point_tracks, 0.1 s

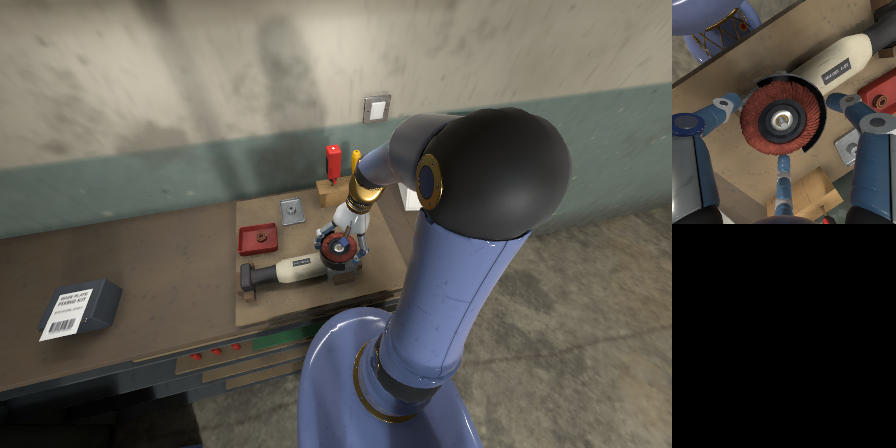R 12 55 683, -26 65 72, -67 -65 35, 105, tips 0 -61 147, 53 30 147, -52 30 147. Base. Head -14 52. Camera 697, 0 -62 -78
0: (352.7, 213.3, 0.597)
1: (355.2, 259.2, 0.661)
2: (324.2, 227.9, 0.705)
3: (0.000, -0.061, 0.147)
4: (0.053, 0.030, 0.147)
5: (-0.052, 0.030, 0.147)
base: (0.000, 0.000, 0.000)
head: (-0.250, 0.901)

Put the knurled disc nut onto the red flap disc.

0: (353.1, 208.7, 0.584)
1: (355.2, 255.5, 0.648)
2: (324.4, 224.6, 0.692)
3: (0.000, -0.058, 0.147)
4: (0.051, 0.029, 0.147)
5: (-0.050, 0.029, 0.147)
head: (-0.252, 0.900)
